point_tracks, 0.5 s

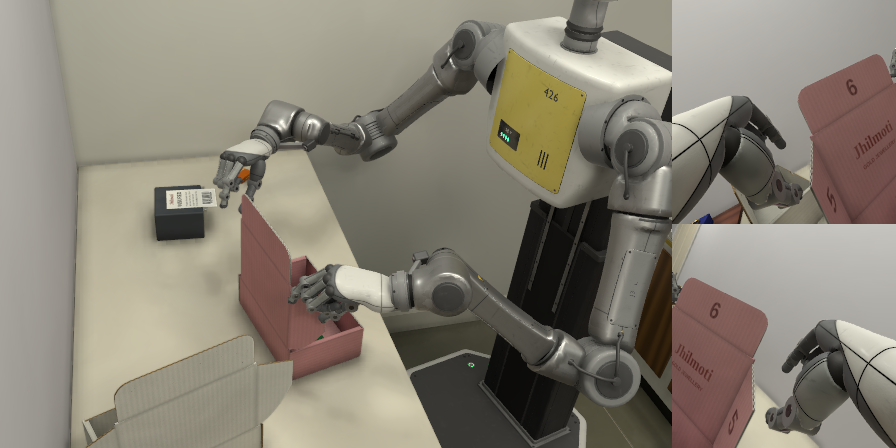R -201 -39 1431, -25 97 -5, -45 -16 -88, 32, tips 13 18 134, 16 84 136, 7 47 80, -11 44 71. L -42 138 1205, -68 50 54, 74 48 48, 32, tips 13 -18 134, 16 -84 136, 7 -47 80, -11 -44 72. Base. Camera 1037, 7 -81 -58
0: (249.5, 145.2, 1.436)
1: (241.2, 205.6, 1.453)
2: (226.2, 200.7, 1.408)
3: (0.013, 0.018, 0.134)
4: (0.016, 0.084, 0.136)
5: (0.007, 0.047, 0.080)
6: (-0.011, 0.044, 0.071)
10: (359.5, 272.2, 1.140)
11: (321.4, 311.8, 1.217)
12: (298.1, 298.6, 1.193)
13: (0.013, -0.018, 0.134)
14: (0.016, -0.084, 0.136)
15: (0.007, -0.047, 0.080)
16: (-0.011, -0.044, 0.072)
base: (0.000, 0.000, 0.000)

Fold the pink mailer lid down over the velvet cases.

0: (224.1, 149.1, 1.422)
1: (233.6, 208.4, 1.458)
2: (220.6, 210.8, 1.410)
3: (0.013, 0.017, 0.134)
4: (0.016, 0.084, 0.135)
5: (0.006, 0.047, 0.080)
6: (-0.011, 0.043, 0.072)
10: (334.7, 284.8, 1.114)
11: (317.0, 320.7, 1.211)
12: (289.9, 307.7, 1.200)
13: (0.013, -0.017, 0.134)
14: (0.016, -0.085, 0.136)
15: (0.007, -0.047, 0.081)
